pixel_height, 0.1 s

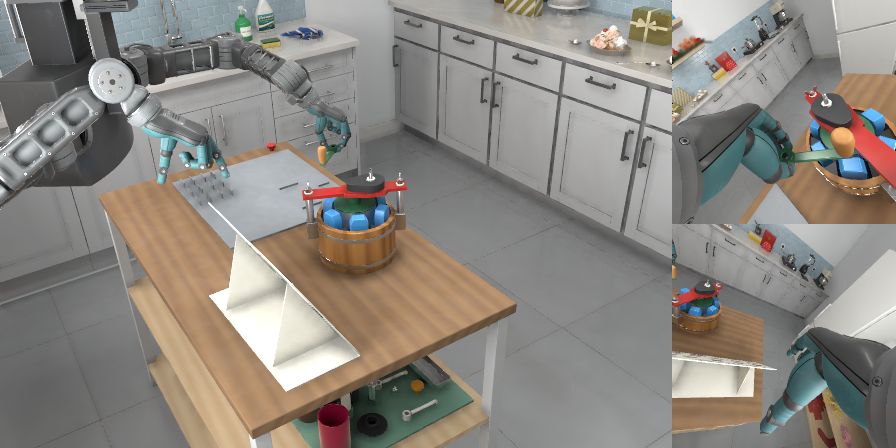R -294 542 1111, 0 100 0, 100 0 9, 72, tips 15 -12 123, 16 105 124, 7 44 75, -10 40 66. L -49 760 1693, 0 100 -8, -100 0 -5, 17, tips 15 -28 124, 23 -60 125, 6 -60 124, -10 -43 55. Base. Camera 1035, -3 51 86, 100 6 0

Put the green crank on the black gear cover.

R193174493500500500499t500500500i500500500m500500500r500500499 L344148283500481500485t501482494i498509497m500508497r500501500
